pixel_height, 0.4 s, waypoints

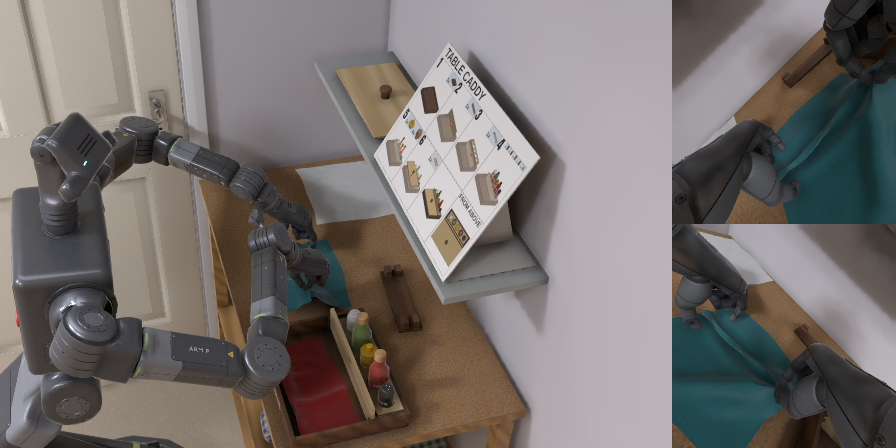R -37 1413 1464, -2 100 3, 86 0 51, 0, tips 16 39 123, 17 53 123, 7 45 63, -10 43 56, -22 42 51. L -66 1444 1631, 5 100 -3, -100 4 -4, 31, tips 15 -15 124, 15 -79 125, 6 -44 74, -10 -40 66, -22 -39 60. Base. Camera 1468, 1 64 77, 100 -2 0

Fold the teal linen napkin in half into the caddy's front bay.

R307284055500500500501t500508497i501493497m500500500r500500500l501499501 L296247021500500500501t500499500i500500500m500500500r500500500l500500499
